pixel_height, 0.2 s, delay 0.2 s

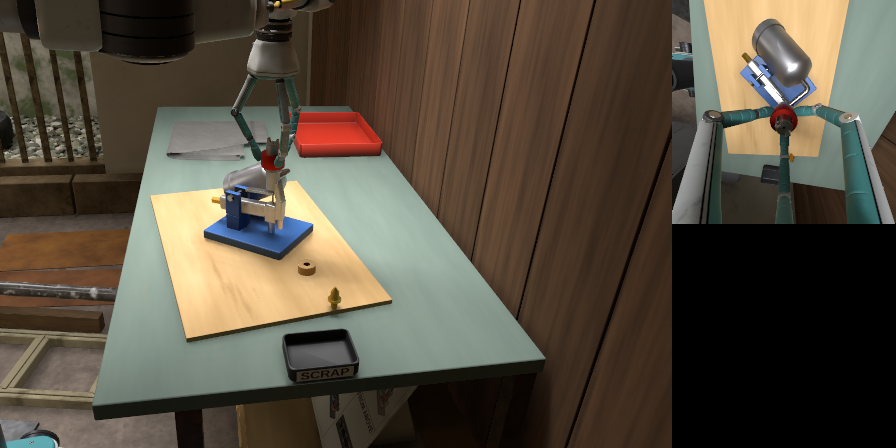R -92 373 969, 0 100 0, 99 0 -10, 35, tips 0 -24 198, 20 12 198, -21 13 199. Camera 562, 3 46 89, 100 -5 0

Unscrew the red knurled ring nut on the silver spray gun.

R272155191500434500501t500499500i501500500m499501500
